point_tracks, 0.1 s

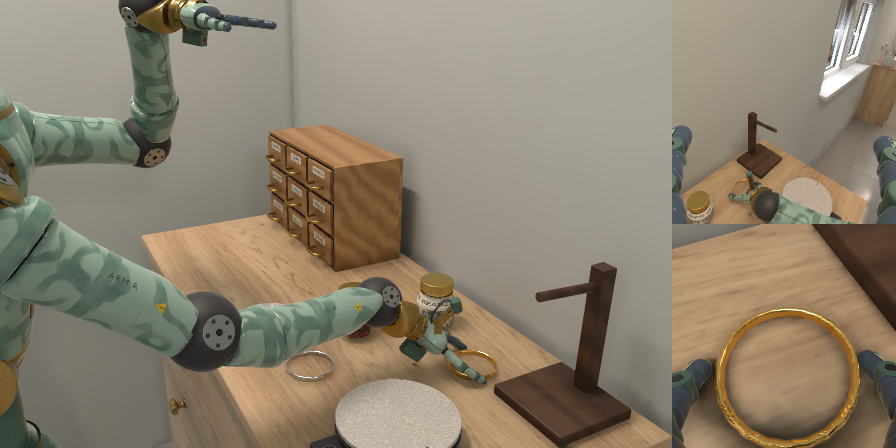R 190 195 908, 79 53 32, 13 36 -92, 71, tips 0 -41 97, 0 40 97. L -110 -249 807, 88 27 -39, -46 28 -84, 83, tips 0 50 96, 0 -49 97. Camera 520, 0 -93 -36
0: (405.9, 320.0, 0.869)
1: (459.5, 343.9, 0.949)
2: (480.4, 379.7, 0.866)
3: (0.000, -0.041, 0.097)
4: (0.000, 0.040, 0.097)
10: (173.2, 11.1, 0.854)
11: (222.4, 25.9, 0.764)
12: (269.9, 24.1, 0.850)
13: (0.000, 0.050, 0.096)
14: (0.000, -0.049, 0.097)

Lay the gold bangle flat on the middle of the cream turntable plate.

0: (406.1, 320.8, 0.870)
1: (461.7, 348.3, 0.941)
2: (478.1, 376.5, 0.874)
3: (0.000, -0.036, 0.098)
4: (0.000, 0.033, 0.098)
10: (173.5, 11.2, 0.854)
11: (222.8, 26.0, 0.764)
12: (270.2, 24.2, 0.850)
